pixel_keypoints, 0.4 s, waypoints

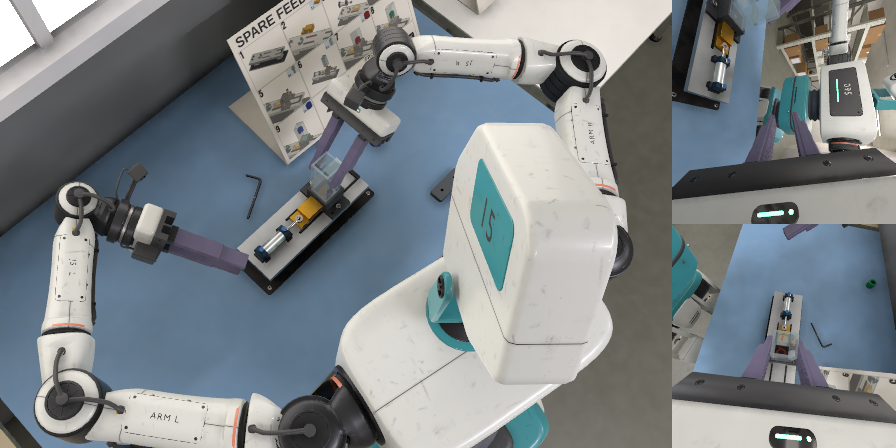R -18 -94 1159, -42 68 60, -73 -65 23, 40. L -162 63 1039, 90 35 27, 37 -28 -88, 30. Base. Camera 1197, 4 -38 -92

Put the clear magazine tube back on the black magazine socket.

R517347506499437507480411505 L329519500 B500500500
